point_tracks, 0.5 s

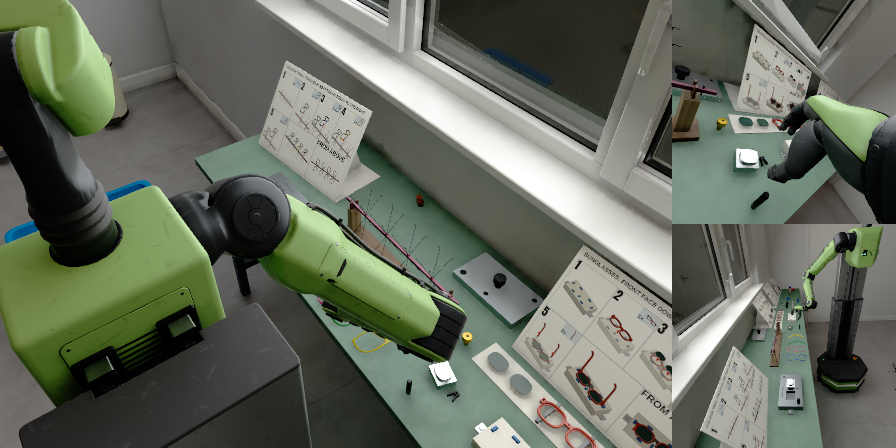R 184 260 1181, 38 71 59, 91 -16 -39, 62, tips 15 8 125, 24 85 125, 6 86 125, -10 41 66. Base. Camera 1151, -3 -72 -69
0: (405.1, 311.6, 1.110)
1: (403.9, 348.0, 1.197)
2: (441.7, 345.3, 1.165)
3: (0.015, 0.008, 0.125)
4: (0.024, 0.085, 0.125)
5: (0.006, 0.086, 0.125)
6: (-0.010, 0.041, 0.066)
base: (0.000, 0.000, 0.000)

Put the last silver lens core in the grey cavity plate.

0: (404.5, 310.9, 1.111)
1: (403.4, 347.4, 1.198)
2: (441.2, 344.7, 1.166)
4: (0.024, 0.086, 0.125)
base: (-0.018, 0.000, 0.006)
